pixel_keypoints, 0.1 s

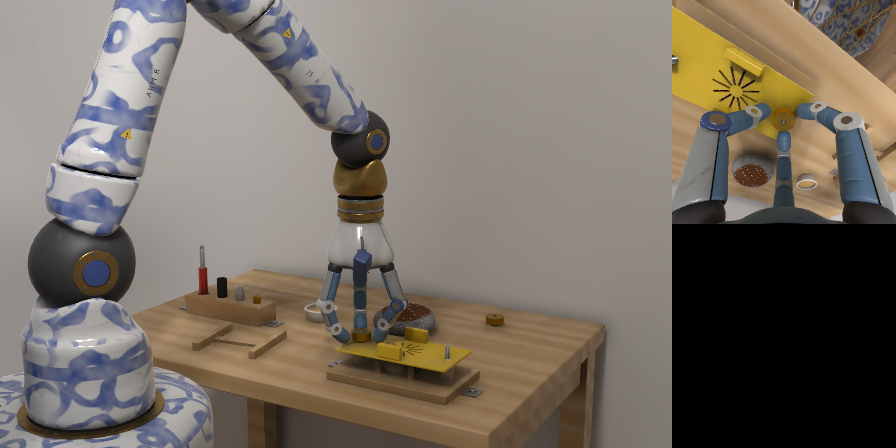R 33 138 1249, 1 98 22, -87 -10 49, 35, tips 0 -26 146, 22 13 146, -22 13 146. Base. Camera 454, -1 -98 -21

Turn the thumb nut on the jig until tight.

R524523500541656509506654491t500508500i496498500m504498500 B500500500
